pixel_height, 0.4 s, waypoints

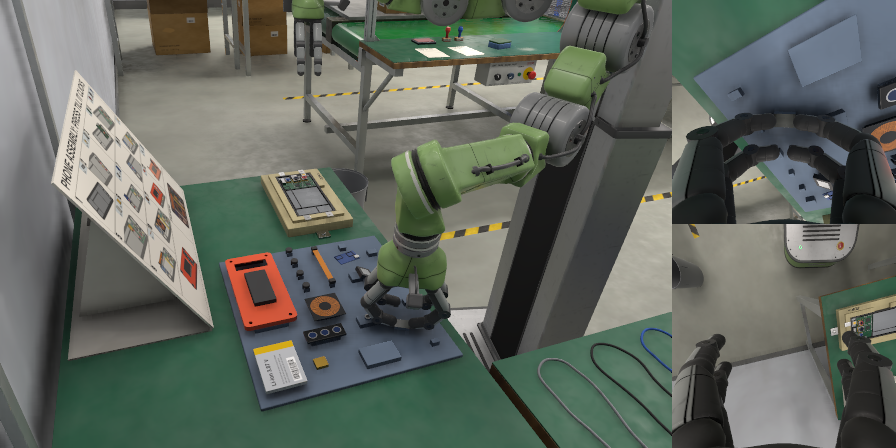R -51 324 1180, 0 100 0, 12 0 -99, 126, tips 18 -74 147, 18 74 147, -18 74 147, -18 -74 147. L 124 531 569, 1 99 12, -99 0 11, 16, tips 18 16 131, 18 -16 131, -18 -12 129, -18 12 129. Camera 537, 2 54 84, 100 -5 0

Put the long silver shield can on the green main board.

R306059213500500500500 L339254047500485500485t500497499i500504498m500500500r500500500
